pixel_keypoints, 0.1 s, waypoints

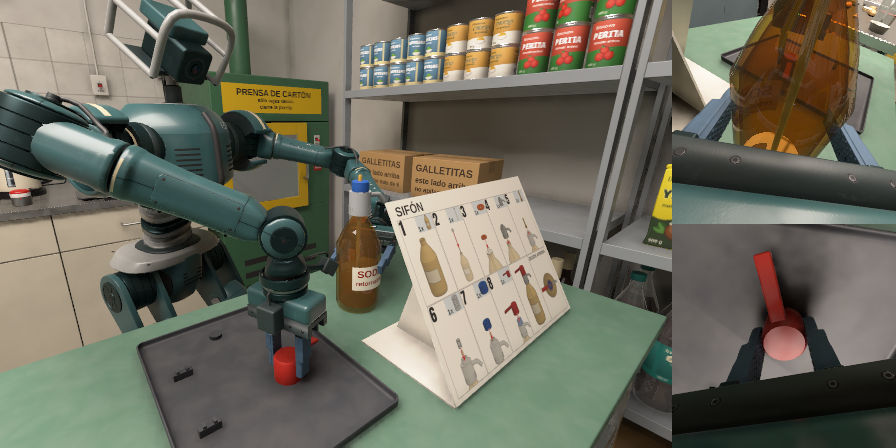R -72 209 519, -1 95 30, 85 16 -50, 42. L 45 80 709, -40 50 -77, -91 -12 39, 92. Base. Camera 382, 1 -96 -29

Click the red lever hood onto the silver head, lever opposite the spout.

R450551482439654474468666493 L538511501498549497544561503 B501500500
